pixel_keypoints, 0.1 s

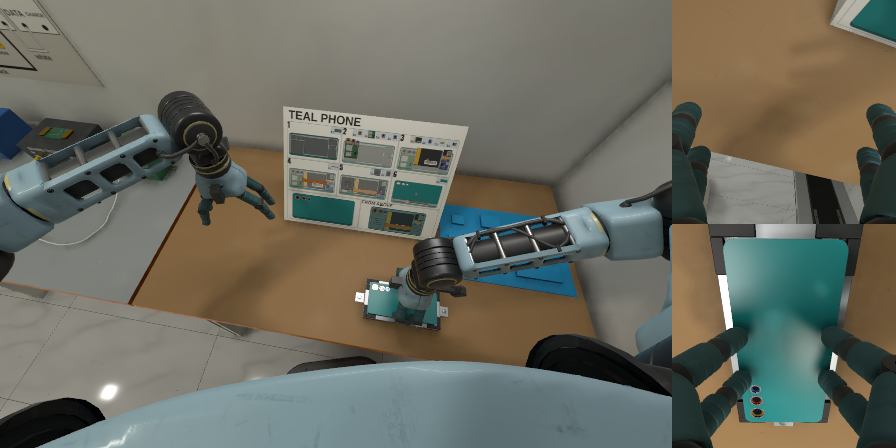R 158 177 627, -2 51 86, -15 85 -51, 51, tips 19 -33 131, 19 34 131, -19 34 131, -19 -34 131. L -206 -29 574, 0 51 86, 99 -10 6, 112, tips 19 66 131, 19 -66 131, -19 -66 131, -19 66 131. Base. Camera 665, 0 -52 -86

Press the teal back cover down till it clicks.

R582586497567587500566638493t500499500i500501501m500499500r500500500 L382420500434473500371481500 B500500500
